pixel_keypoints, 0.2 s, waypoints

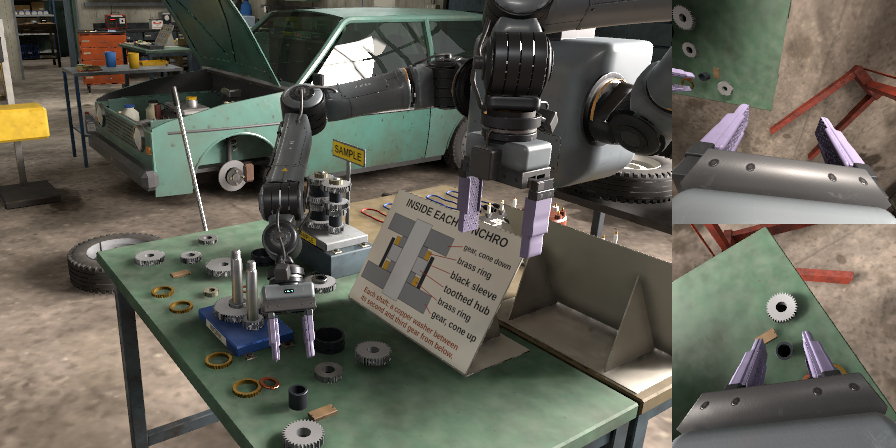R -78 232 1175, 12 96 -27, -98 6 -20, 51. L 204 12 816, -1 94 34, 56 29 -78, 94. Base. Camera 732, 1 -94 -34

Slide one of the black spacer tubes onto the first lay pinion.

R450618506477713506438719506 L670372500696534500628493500 B500500500
